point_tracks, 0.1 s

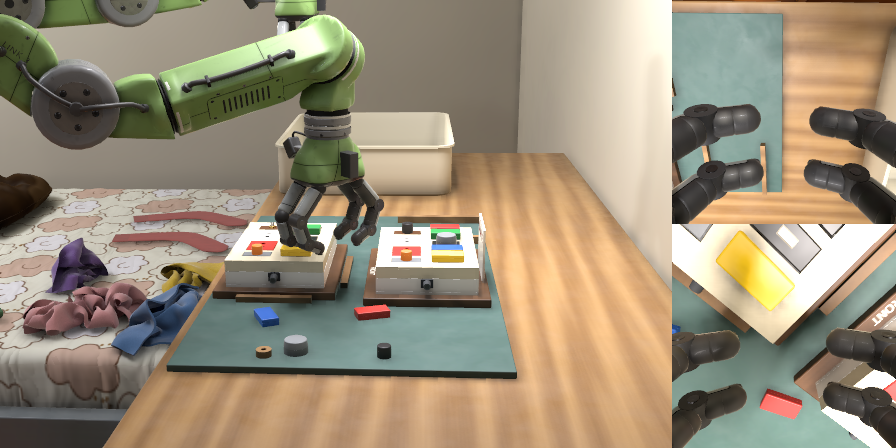R -9 31 1208, 1 96 28, 78 -18 60, 47, tips 18 -31 131, 18 31 130, -18 32 130, -18 -32 130. L -63 -256 1566, 2 96 27, 10 -27 96, 26, tips 18 21 131, 18 -21 131, -18 -20 130, -18 21 131. Base. Camera 430, -2 -96 -27
0: (327.1, 157.1, 1.175)
1: (308.1, 251.9, 1.188)
2: (347.9, 241.9, 1.228)
3: (0.018, -0.031, 0.131)
4: (0.018, 0.031, 0.130)
5: (-0.018, 0.032, 0.130)
6: (-0.018, -0.032, 0.130)
10: (295.7, -0.3, 1.534)
11: (299.9, 70.8, 1.588)
12: (296.1, 73.8, 1.544)
13: (0.018, 0.021, 0.131)
14: (0.018, -0.021, 0.131)
15: (-0.018, -0.020, 0.130)
16: (-0.018, 0.021, 0.131)
base: (0.000, 0.000, 0.000)

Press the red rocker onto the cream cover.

0: (351.3, 164.2, 1.129)
1: (328.3, 261.4, 1.147)
2: (375.5, 253.8, 1.174)
5: (-0.018, 0.031, 0.130)
6: (-0.018, -0.031, 0.130)
10: (295.7, -0.4, 1.533)
11: (299.9, 70.7, 1.588)
12: (296.1, 73.7, 1.543)
